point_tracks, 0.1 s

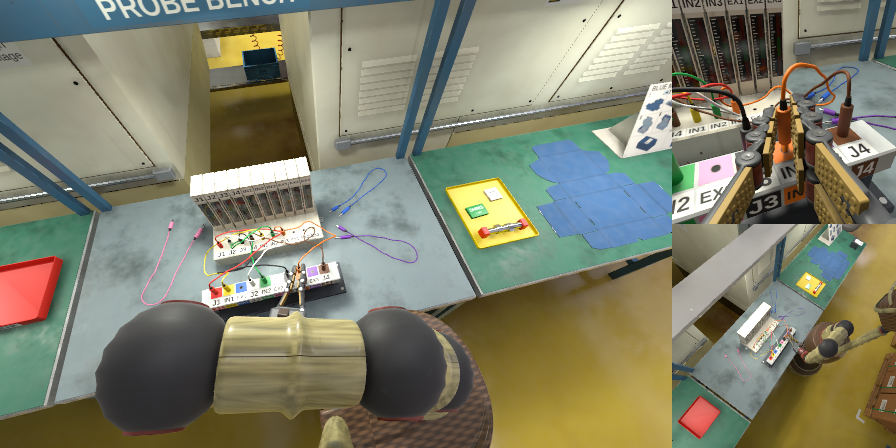R -109 142 800, 10 -74 67, 100 8 -6, 12. Base. Camera 917, 0 -52 -85
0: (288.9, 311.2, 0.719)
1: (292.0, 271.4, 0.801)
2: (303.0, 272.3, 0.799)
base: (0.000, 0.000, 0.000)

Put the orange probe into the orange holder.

0: (289.8, 312.4, 0.730)
1: (293.7, 273.3, 0.812)
2: (302.9, 274.1, 0.810)
